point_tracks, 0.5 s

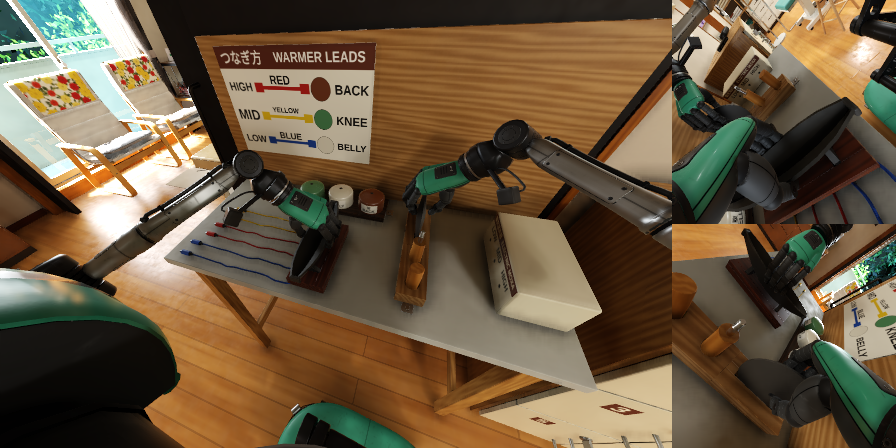R 213 -34 547, 8 54 84, -98 -12 17, 25, tips 15 27 124, 21 67 125, 4 68 125, -12 68 122, -28 70 109. L -45 38 529, 12 60 79, -94 -18 28, 35, tips 15 -21 123, 20 -74 124, 4 -69 125, -13 -76 121, -28 -87 110. Base. Camera 466, -5 -71 -71
0: (437.5, 173.5, 0.446)
1: (432.0, 210.0, 0.543)
2: (412.8, 208.0, 0.551)
3: (0.015, 0.027, 0.124)
4: (0.021, 0.067, 0.125)
5: (0.004, 0.068, 0.125)
6: (-0.012, 0.068, 0.122)
7: (-0.028, 0.070, 0.109)
10: (304.3, 205.6, 0.434)
11: (305.4, 237.0, 0.536)
12: (327.0, 241.6, 0.521)
13: (0.015, -0.021, 0.123)
14: (0.020, -0.074, 0.124)
15: (0.004, -0.069, 0.125)
16: (-0.013, -0.076, 0.121)
17: (-0.028, -0.087, 0.110)
base: (0.000, 0.000, 0.000)

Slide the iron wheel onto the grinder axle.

0: (437.5, 173.3, 0.446)
1: (429.2, 209.6, 0.544)
2: (415.5, 208.2, 0.549)
3: (0.015, 0.033, 0.124)
4: (0.021, 0.061, 0.125)
5: (0.004, 0.058, 0.125)
6: (-0.012, 0.058, 0.122)
7: (-0.028, 0.059, 0.109)
10: (303.9, 205.6, 0.433)
11: (307.9, 237.6, 0.533)
12: (323.9, 241.0, 0.522)
13: (0.017, -0.056, 0.112)
14: (0.020, -0.053, 0.119)
15: (0.004, -0.057, 0.120)
16: (-0.012, -0.069, 0.120)
17: (-0.028, -0.088, 0.110)
